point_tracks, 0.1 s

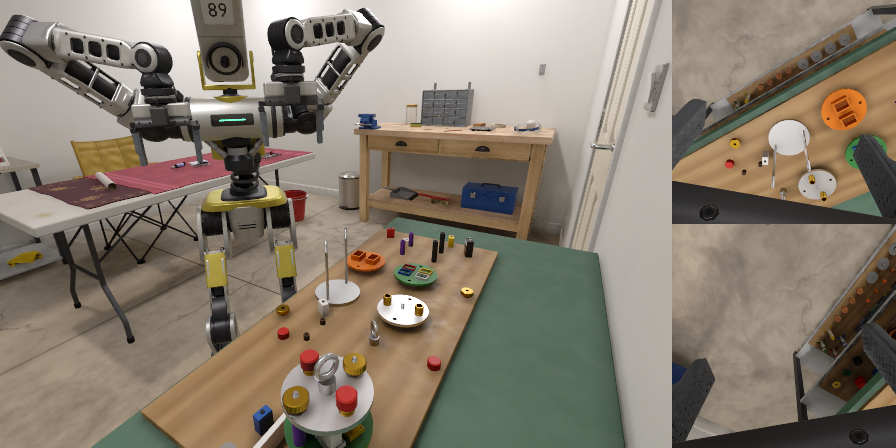R -380 -152 800, 2 93 36, 97 -11 21, 110. L -97 -193 784, 2 93 36, 97 -10 21, 110. Base. Camera 424, -2 -93 -36
0: (160.2, 102.8, 0.757)
1: (140.5, 159.5, 0.787)
2: (200.5, 155.7, 0.814)
10: (288.6, 81.2, 0.741)
11: (320.5, 136.7, 0.798)
12: (263.4, 139.8, 0.771)
base: (0.000, 0.000, 0.000)

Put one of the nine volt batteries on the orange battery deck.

0: (160.1, 103.1, 0.756)
1: (140.4, 159.8, 0.786)
2: (200.5, 156.0, 0.813)
10: (288.7, 81.4, 0.740)
11: (320.6, 137.0, 0.797)
12: (263.4, 140.1, 0.770)
base: (0.056, 0.000, -0.007)
